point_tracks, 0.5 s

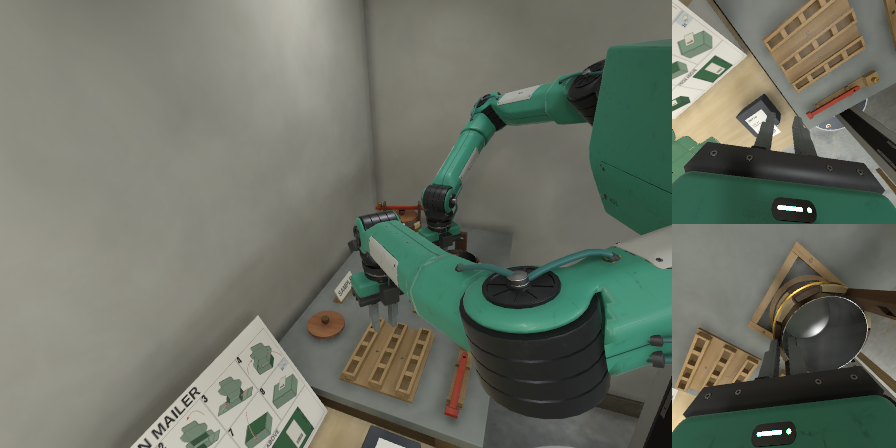R 309 116 1089, 14 88 45, 94 -26 22, 14. L 99 201 749, 11 90 43, 94 -23 24, 26. Base. Camera 770, -11 -89 -44
0: (438.0, 226.3, 1.036)
1: (433.6, 263.3, 1.085)
2: (443.5, 260.1, 1.093)
10: (380.1, 272.1, 0.697)
11: (393.4, 317.8, 0.755)
12: (372.9, 324.3, 0.744)
base: (0.000, 0.000, 0.000)

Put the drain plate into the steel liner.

0: (434.0, 194.9, 1.068)
1: (428.3, 232.1, 1.119)
2: (439.3, 228.6, 1.129)
10: (380.2, 272.0, 0.697)
11: (393.5, 317.7, 0.754)
12: (373.0, 324.2, 0.744)
